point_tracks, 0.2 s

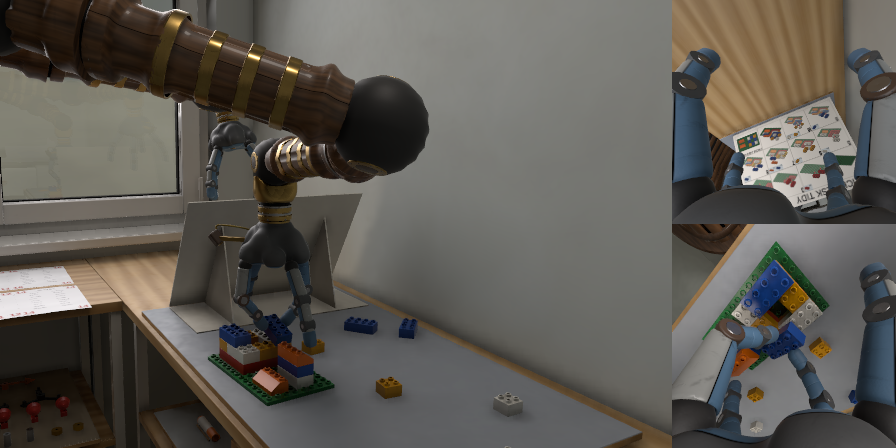R -110 171 1156, -2 98 17, 82 -8 56, 26, tips 0 -23 177, 122 0 175, 0 22 177, -119 0 176. L -257 -97 1745, 18 98 3, 59 -13 80, 195, tips 0 110 179, 110 0 179, 0 -110 179, -110 0 179. Base. Camera 469, 2 -98 -18
0: (273.8, 253.1, 1.135)
1: (262.2, 320.6, 1.143)
2: (284.5, 316.4, 1.169)
3: (0.000, -0.023, 0.177)
4: (0.122, 0.000, 0.175)
5: (0.000, 0.022, 0.177)
6: (-0.119, 0.000, 0.176)
10: (231.9, 143.4, 1.742)
11: (266.9, 183.7, 1.831)
12: (210.7, 190.8, 1.659)
13: (0.000, 0.110, 0.179)
14: (0.110, 0.000, 0.179)
15: (0.000, -0.110, 0.179)
16: (-0.110, 0.000, 0.179)
base: (0.000, 0.000, 0.000)

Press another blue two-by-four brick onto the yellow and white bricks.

0: (273.8, 260.2, 1.137)
1: (266.6, 326.6, 1.150)
2: (280.3, 323.9, 1.166)
3: (0.000, -0.013, 0.172)
4: (0.118, 0.000, 0.176)
5: (0.000, 0.008, 0.169)
6: (-0.116, 0.000, 0.177)
10: (232.0, 143.4, 1.742)
11: (267.0, 183.7, 1.831)
12: (210.8, 190.9, 1.659)
